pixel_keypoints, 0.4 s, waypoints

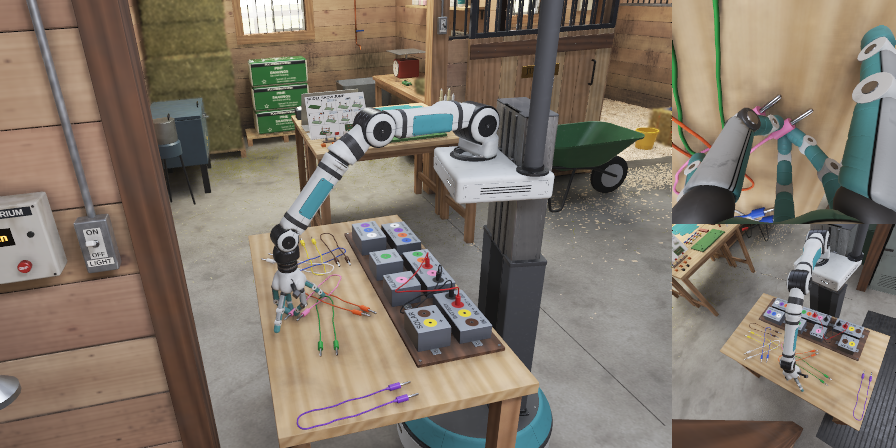R -135 267 1552, 5 91 42, -81 -21 55, 9, tips 0 -14 145, 108 -35 133, 6 10 145, -7 10 145, -108 -35 133. Base. Camera 891, -5 -91 -42

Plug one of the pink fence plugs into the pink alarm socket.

R452577500460630498451624502t500530476i491503507m485477479r515478481l509503507 B501500500
